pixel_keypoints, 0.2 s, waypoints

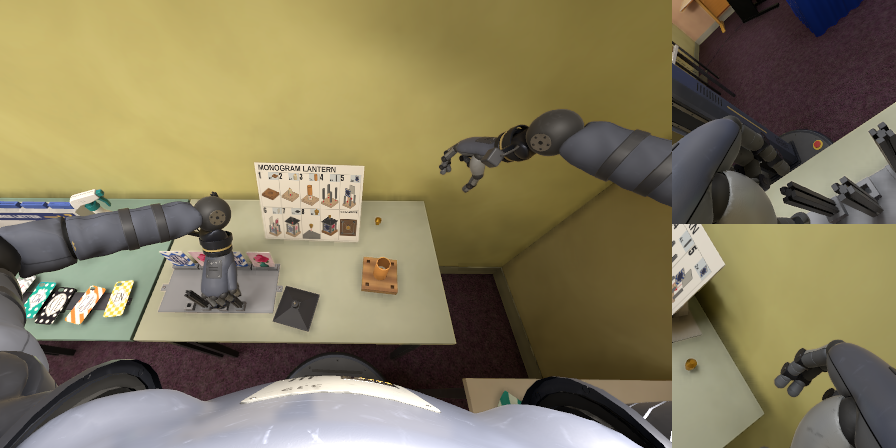R 299 -115 632, 0 55 84, -47 -74 49, 55, tips 15 12 124, 24 82 126, 7 82 125, -10 40 66, -21 39 59. L -275 173 636, 0 55 83, 1 -83 55, 23, tips 15 -20 124, 15 -73 125, 6 -44 74, -10 -40 66, -21 -39 59. Base. Camera 756, 0 -55 -84

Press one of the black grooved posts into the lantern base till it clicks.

R641370500630447497607414503t500500500i500500500m500500500r500500500l499500499 L373578523394594516390614523t500496500i500505500m500500500r500500500l500500499 B500500500
